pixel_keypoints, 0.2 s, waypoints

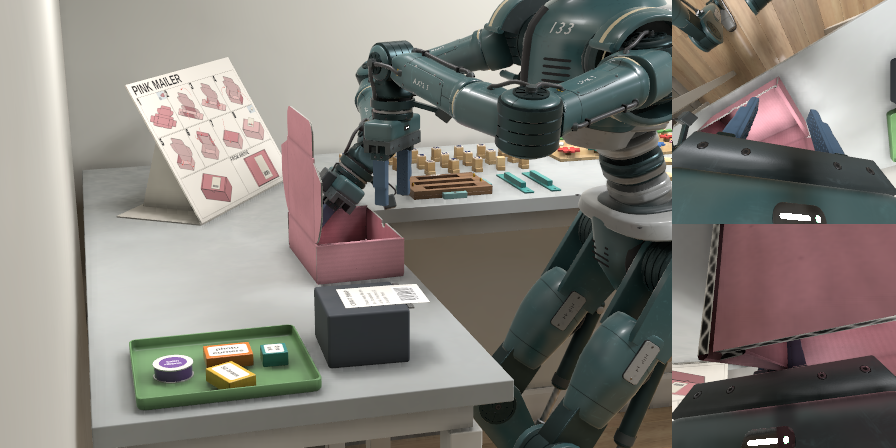R -51 15 1998, -61 79 6, 24 26 -93, 9. L 90 -50 1785, 1 96 27, -48 24 -84, 68. Base. Camera 1384, -2 -96 -27

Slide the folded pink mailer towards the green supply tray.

R499435497457511496460517498 L554345481548467480560448482 B500500500
